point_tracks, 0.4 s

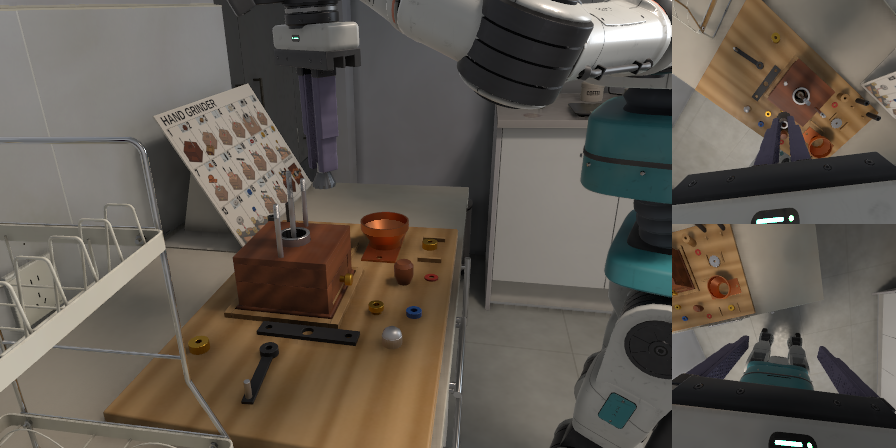R 305 -333 948, 5 92 38, 58 -34 74, 128. L -17 -84 681, 6 92 38, -54 -29 79, 14. Base. Camera 415, -5 -92 -38
0: (508.4, -34.5, 0.902)
1: (488.4, 42.4, 0.893)
2: (516.7, 36.2, 1.002)
10: (314.6, 63.0, 0.635)
11: (315.1, 156.3, 0.695)
12: (328.7, 161.4, 0.667)
base: (0.000, 0.000, 0.000)

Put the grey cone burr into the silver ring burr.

0: (508.4, -34.5, 0.902)
1: (488.5, 42.4, 0.893)
2: (516.8, 36.2, 1.002)
10: (287.2, 29.0, 0.653)
11: (291.4, 123.6, 0.707)
12: (298.7, 125.8, 0.690)
